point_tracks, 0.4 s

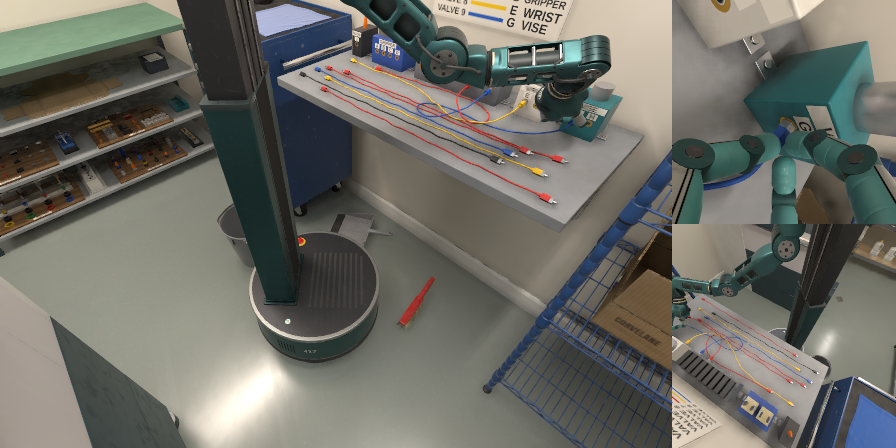R 594 -268 854, 71 16 68, 70 -10 -71, 7, tips 0 -12 149, 9 5 153, -11 6 151. Base. Camera 1391, -3 -69 -72
0: (559.4, 96.2, 0.772)
1: (565.6, 117.8, 0.863)
2: (578.4, 114.4, 0.844)
3: (0.000, -0.012, 0.149)
4: (0.009, 0.005, 0.153)
5: (-0.011, 0.006, 0.151)
base: (0.000, 0.000, 0.000)

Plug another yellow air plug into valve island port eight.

0: (536.0, 86.2, 0.761)
1: (540.8, 107.3, 0.860)
2: (561.0, 100.3, 0.829)
3: (0.000, -0.020, 0.151)
4: (0.019, 0.011, 0.152)
5: (-0.018, 0.010, 0.152)
